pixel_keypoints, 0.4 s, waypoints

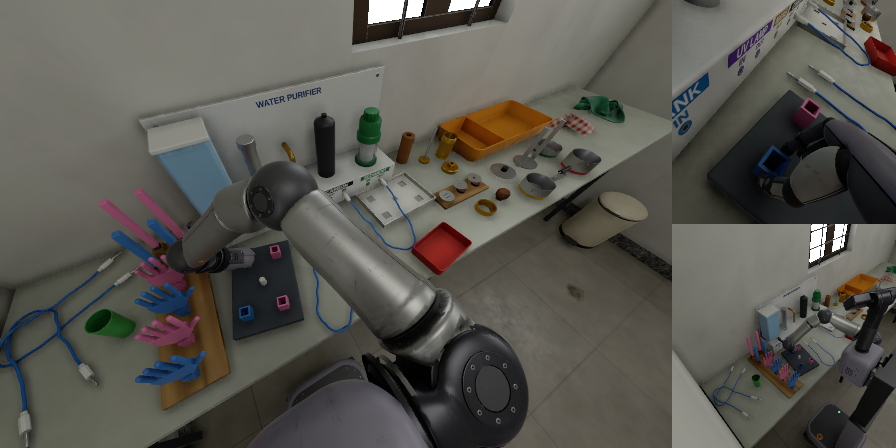R -267 105 642, -32 37 87, 92 -11 38, 10, tips 15 25 104, 14 57 105, 5 38 53, -8 35 48. Base. Head -29 53. Camera 623, 0 -60 -80

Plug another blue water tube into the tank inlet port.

R398550475395569474402565471t500518493i502478493m500500500r500501499 B500500500 E499500
